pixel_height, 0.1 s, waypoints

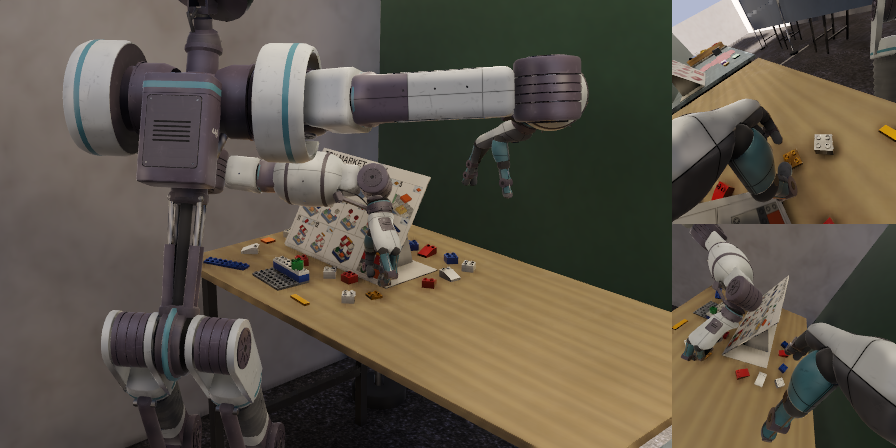R 366 553 1943, -10 99 -9, -50 3 87, 119, tips 21 -14 152, 30 130 154, 6 130 155. L 100 789 1899, -12 99 -4, -42 -2 91, 22, tips 24 -29 133, 25 -87 135, 9 -55 93. Base. Camera 826, 0 32 95, 100 0 0

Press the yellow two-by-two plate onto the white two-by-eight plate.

R487184272500500500500t500500500i500500500 L376281038500500500501t500500500i500500500m500500500 B500500500
